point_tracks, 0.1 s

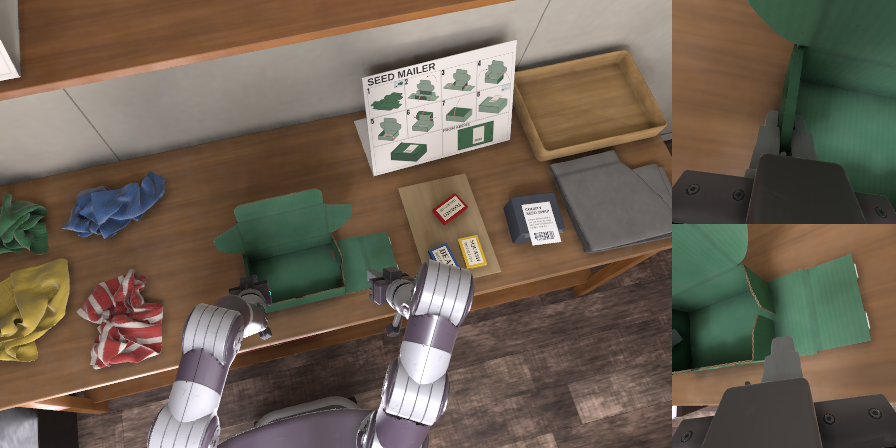R 90 127 1318, -40 -22 89, 92 -11 38, 0. L -219 150 1385, -15 -26 96, 97 -22 9, 13. Base. Camera 1390, 0 -37 -93
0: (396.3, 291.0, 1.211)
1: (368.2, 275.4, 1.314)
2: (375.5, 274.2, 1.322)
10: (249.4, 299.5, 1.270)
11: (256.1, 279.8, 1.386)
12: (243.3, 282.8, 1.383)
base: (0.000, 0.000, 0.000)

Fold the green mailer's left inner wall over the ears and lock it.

0: (421.9, 290.1, 1.235)
1: (386.2, 276.6, 1.329)
2: (392.5, 275.9, 1.339)
10: (246.4, 300.2, 1.266)
11: (254.1, 279.8, 1.382)
12: (243.3, 282.5, 1.381)
